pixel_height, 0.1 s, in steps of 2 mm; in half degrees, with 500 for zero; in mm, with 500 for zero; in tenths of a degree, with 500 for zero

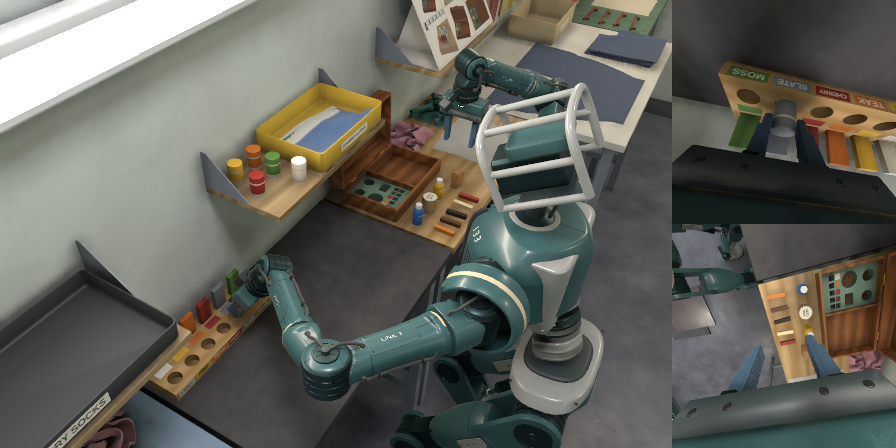R 325 876 1383, 0 100 1, -85 0 53, 58. L -228 1094 1002, -49 82 29, -52 -1 -85, 32. Base. Camera 1958, 0 65 76, 100 0 0

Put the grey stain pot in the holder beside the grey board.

R458137541 L237304429500500500490
